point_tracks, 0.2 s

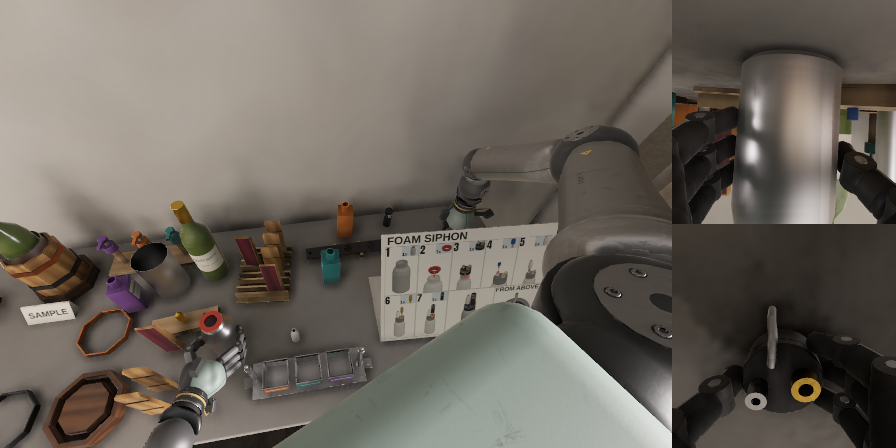R 369 45 947, 1 65 76, 7 76 -65, 55, tips 0 -38 144, 23 25 147, 0 35 146, -23 26 146. L -275 275 704, 4 -45 89, -100 -4 3, 67, tips 0 44 145, 23 -40 146, 0 -40 146, -23 -38 146. Base. Head -30 50. Camera 783, 0 -64 -77
0: (459.6, 211.9, 0.855)
1: (444.3, 227.9, 0.971)
2: (451.7, 246.0, 0.923)
3: (0.000, -0.038, 0.144)
4: (0.023, 0.025, 0.147)
5: (0.000, 0.035, 0.146)
6: (-0.023, 0.026, 0.146)
10: (198.9, 382.3, 0.597)
11: (204.1, 335.1, 0.706)
12: (239.4, 336.9, 0.703)
13: (0.000, 0.044, 0.145)
14: (0.023, -0.040, 0.146)
15: (0.000, -0.040, 0.146)
16: (-0.023, -0.038, 0.146)
base: (0.000, 0.000, 0.000)
head: (-0.524, 0.872)

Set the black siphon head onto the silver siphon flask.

0: (460.4, 210.5, 0.850)
1: (445.8, 228.8, 0.960)
2: (451.4, 242.7, 0.923)
3: (0.000, -0.008, 0.136)
4: (0.023, 0.011, 0.142)
5: (0.000, 0.020, 0.144)
6: (-0.023, 0.011, 0.142)
10: (198.9, 382.5, 0.597)
11: (207.1, 335.3, 0.705)
12: (236.3, 336.8, 0.703)
13: (0.000, 0.014, 0.138)
14: (0.023, -0.021, 0.143)
15: (0.000, -0.021, 0.143)
16: (-0.023, -0.021, 0.144)
